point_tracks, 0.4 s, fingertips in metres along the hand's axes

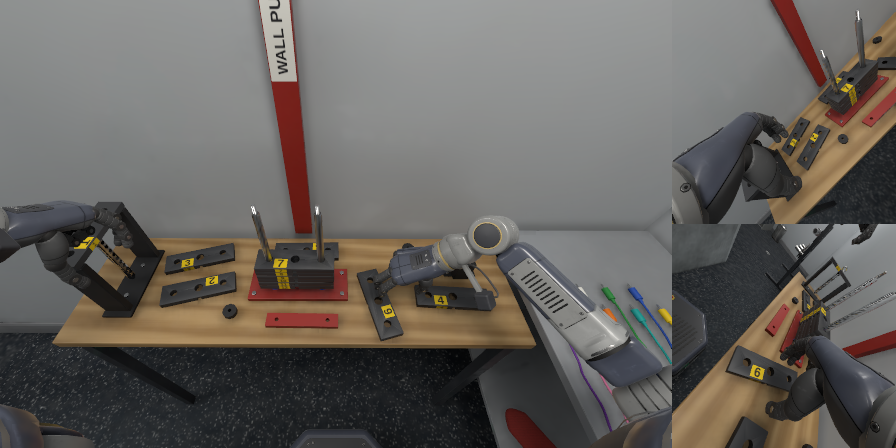R 145 148 640, -4 57 82, -100 -1 -4, 67, tips 15 6 124, 24 88 125, 6 88 125, -10 40 66, -22 39 60. L -366 55 448, 0 67 74, -26 72 -65, 63, tips 15 -7 124, 24 -85 126, 6 -85 126, -10 -41 66, -21 -39 59. Base. Head 0 48. Camera 1422, 0 -67 -74
0: (414.0, 264.9, 0.542)
1: (419.0, 289.3, 0.642)
2: (380.4, 289.3, 0.639)
3 thumb: (0.015, 0.006, 0.124)
4 index: (0.024, 0.088, 0.125)
5 middle: (0.006, 0.088, 0.125)
6 ring: (-0.010, 0.040, 0.066)
7 little: (-0.022, 0.039, 0.060)
10: (43.7, 202.6, 0.360)
11: (79.7, 280.5, 0.422)
12: (121.4, 238.2, 0.475)
13 thumb: (0.015, -0.007, 0.124)
14 index: (0.024, -0.085, 0.126)
15 middle: (0.006, -0.085, 0.126)
16 ring: (-0.010, -0.041, 0.066)
17 little: (-0.021, -0.039, 0.059)
base: (0.000, 0.000, 0.000)
head: (0.000, 0.832)

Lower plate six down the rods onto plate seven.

0: (391.2, 271.8, 0.575)
1: (396.8, 289.4, 0.682)
2: (361.9, 297.0, 0.666)
7 little: (-0.022, 0.039, 0.059)
10: (43.7, 202.7, 0.360)
11: (79.8, 280.4, 0.422)
12: (121.4, 238.2, 0.476)
13 thumb: (0.015, -0.007, 0.125)
15 middle: (0.006, -0.086, 0.126)
16 ring: (-0.010, -0.041, 0.065)
17 little: (-0.021, -0.040, 0.059)
head: (0.002, 0.832)
